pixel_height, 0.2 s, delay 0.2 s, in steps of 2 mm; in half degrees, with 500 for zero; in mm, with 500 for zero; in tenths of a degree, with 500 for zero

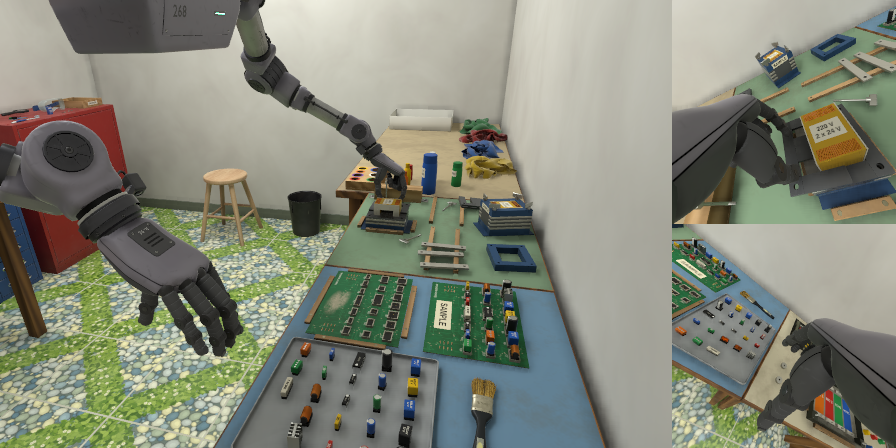R -184 316 437, 0 100 0, 96 0 -27, 96, tips 15 -12 123, 26 105 124, 5 106 125, -16 106 122, -40 102 103. L 160 469 1280, -3 98 -17, -99 -1 11, 28, tips 15 -16 124, 23 -75 126, 5 -44 65, -12 -42 57, -28 -39 53. Base. Camera 1316, -1 40 92, 100 2 0

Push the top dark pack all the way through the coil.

R186323500t500500500 L391197417519502495498t500499500i500501500m500501508r500503508l500501506 B500500500
